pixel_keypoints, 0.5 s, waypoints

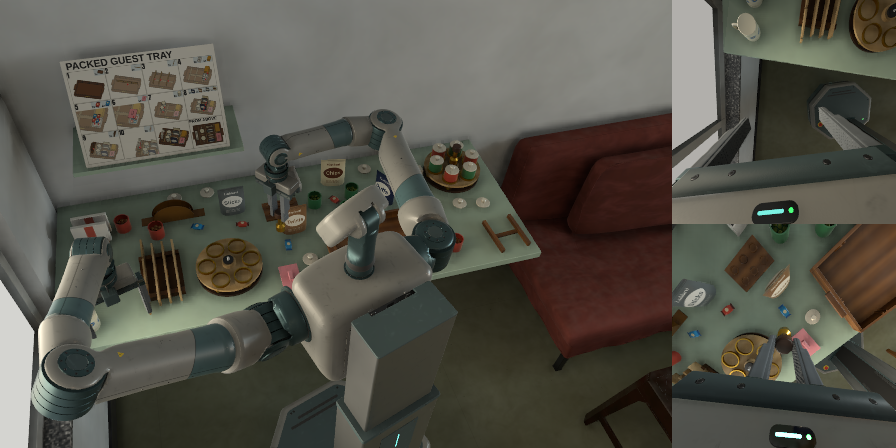R -174 -31 1829, -3 66 75, 82 45 -36, 31. L -528 234 1457, -3 66 75, 84 -38 38, 128. Base. Camera 1558, 4 -66 -75

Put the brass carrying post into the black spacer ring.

R386473476386508476395517478 L273599500314621500255661500 B500500500
